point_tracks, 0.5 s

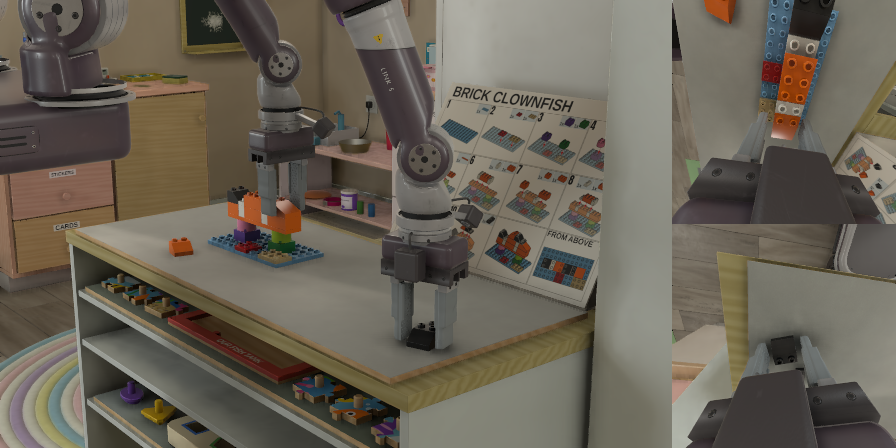R 108 133 1256, 1 97 26, -83 -13 54, 46. L -84 -30 1615, 1 97 25, 76 -17 62, 46. Base. Camera 472, -1 -97 -25
0: (423.7, 237.3, 1.225)
1: (446.6, 336.6, 1.238)
2: (399.3, 326.2, 1.274)
10: (280.4, 128.6, 1.585)
11: (298.5, 200.5, 1.635)
12: (265.3, 207.1, 1.595)
base: (0.000, 0.000, 0.000)

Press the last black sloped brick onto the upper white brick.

0: (424.4, 238.4, 1.226)
1: (432.8, 334.4, 1.250)
2: (414.0, 330.2, 1.264)
10: (280.4, 128.7, 1.585)
11: (298.5, 200.6, 1.636)
12: (265.4, 207.2, 1.595)
